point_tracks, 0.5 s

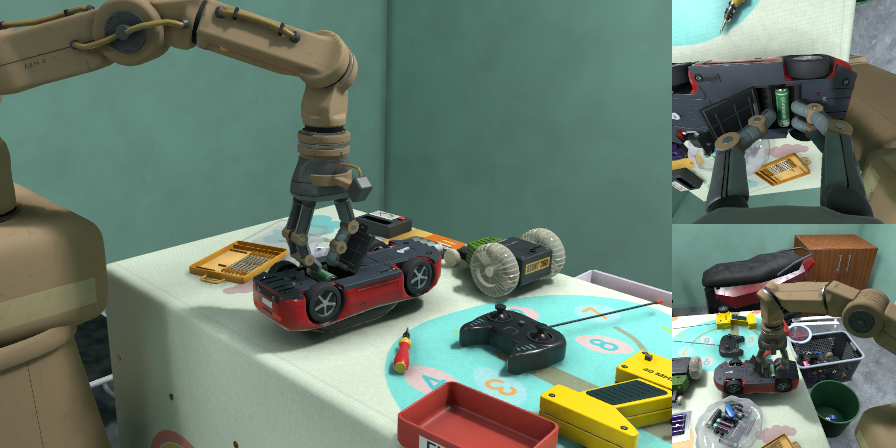R -17 40 913, -2 96 29, -82 15 -55, 15, tips 0 -15 122, 10 14 123, -10 14 123. Camera 409, 0 -95 -31
0: (322.5, 157.7, 0.878)
1: (332.7, 253.9, 0.922)
2: (308.2, 258.9, 0.903)
3: (0.000, -0.015, 0.122)
4: (0.010, 0.014, 0.123)
5: (-0.010, 0.014, 0.123)

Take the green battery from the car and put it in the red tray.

0: (325.2, 167.9, 0.884)
1: (335.3, 263.0, 0.928)
2: (310.9, 268.1, 0.909)
